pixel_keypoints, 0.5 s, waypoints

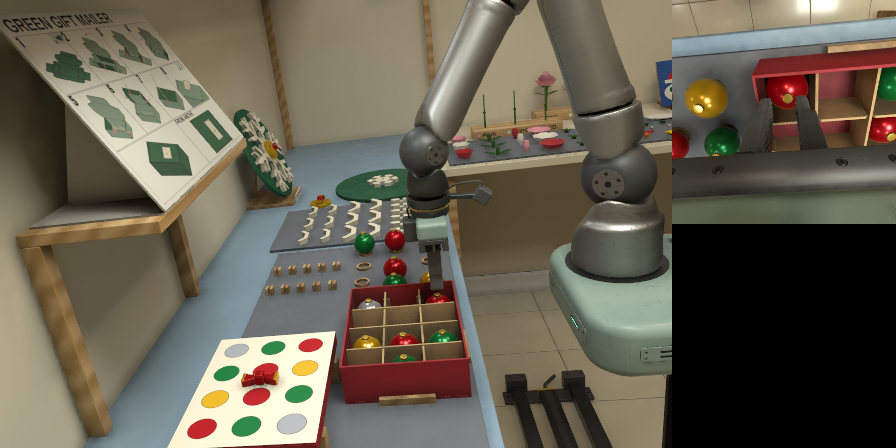R 170 92 994, 14 93 35, -9 36 -93, 21. Base. Camera 551, -14 -93 -35

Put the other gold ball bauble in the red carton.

R588447574593532570594547572 B500499500
